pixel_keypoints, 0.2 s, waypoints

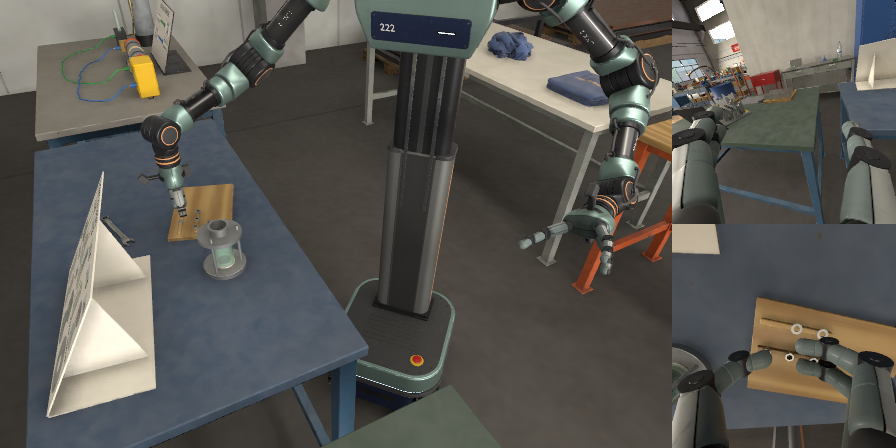R -423 -37 1282, 2 80 60, -40 -54 74, 22, tips 0 -20 129, 12 19 131, -12 19 130. L 420 52 865, -71 48 -52, -66 -19 72, 126, tips 0 75 145, 12 -74 147, -12 -74 147. Base. Camera 808, 0 -80 -60

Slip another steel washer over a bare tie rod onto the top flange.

R335432521343493519345480520t500500500i500500500m500500500 L752494500 B500500500
